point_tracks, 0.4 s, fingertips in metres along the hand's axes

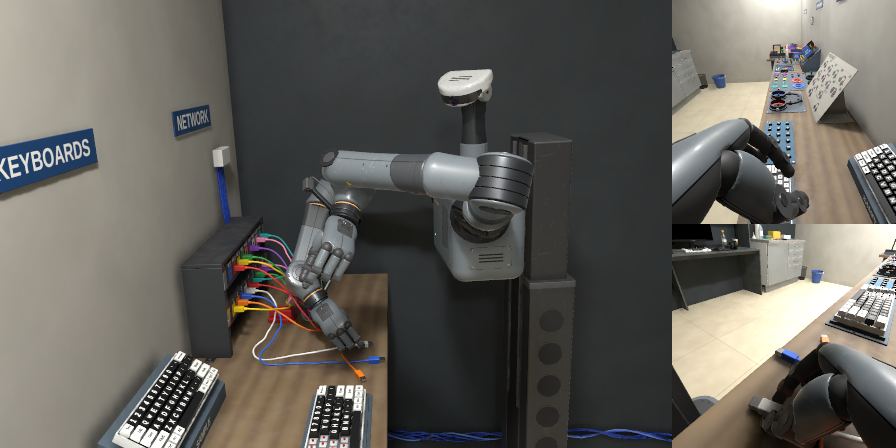R 53 299 1493, 55 75 37, 23 28 -93, 3, tips 25 32 125, 25 59 124, 6 44 75, -13 40 67. L -49 107 1143, -49 87 10, -21 -23 95, 9, tips 25 -29 124, 25 -65 124, 6 -43 75, -13 -40 67. Base. Camera 674, -5 -97 -25
0: (329.4, 309.3, 1.449)
1: (354.8, 340.6, 1.504)
2: (357.3, 344.9, 1.483)
3 thumb: (0.025, 0.032, 0.125)
4 index: (0.025, 0.059, 0.124)
5 middle: (0.006, 0.044, 0.075)
6 ring: (-0.013, 0.040, 0.067)
10: (339.9, 224.7, 1.131)
11: (307.9, 276.8, 1.156)
12: (310.4, 281.6, 1.129)
13 thumb: (0.025, -0.029, 0.124)
14 index: (0.025, -0.065, 0.124)
15 middle: (0.006, -0.043, 0.075)
16 ring: (-0.013, -0.040, 0.067)
base: (0.000, 0.000, 0.000)

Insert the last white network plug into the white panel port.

0: (334.0, 287.9, 1.447)
1: (357.3, 319.2, 1.508)
2: (360.6, 322.4, 1.490)
3 thumb: (0.027, 0.047, 0.122)
4 index: (0.024, 0.051, 0.121)
6 ring: (-0.013, 0.041, 0.067)
10: (339.9, 224.7, 1.131)
11: (307.8, 276.8, 1.156)
12: (310.4, 281.6, 1.129)
